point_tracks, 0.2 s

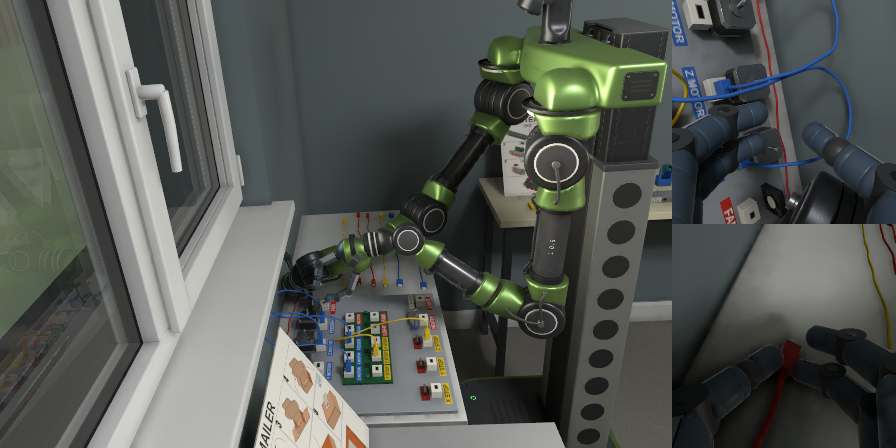R -94 165 1651, 11 7 99, 86 -51 -6, 9, tips 0 -9 144, 12 23 146, -12 11 144. L -28 159 1343, -64 76 13, -76 -64 3, 23, tips 0 21 145, 12 -19 146, -12 -20 147. Base. Camera 877, -8 -90 -44
0: (296.0, 280.3, 1.532)
1: (298.9, 281.4, 1.652)
2: (307.4, 276.4, 1.650)
3: (0.000, -0.009, 0.144)
4: (0.012, 0.023, 0.146)
5: (-0.012, 0.011, 0.144)
10: (355.4, 251.4, 1.328)
11: (316.5, 283.3, 1.344)
12: (330.3, 295.0, 1.343)
13: (0.000, 0.021, 0.145)
14: (0.012, -0.019, 0.146)
15: (-0.012, -0.020, 0.147)
base: (0.000, 0.000, 0.000)

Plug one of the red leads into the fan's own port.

0: (296.7, 275.1, 1.531)
1: (300.1, 275.3, 1.651)
2: (306.0, 272.1, 1.650)
3: (0.000, 0.006, 0.137)
5: (-0.012, -0.010, 0.133)
10: (355.4, 251.5, 1.328)
11: (316.5, 283.4, 1.344)
12: (330.3, 295.0, 1.343)
15: (-0.012, -0.020, 0.146)
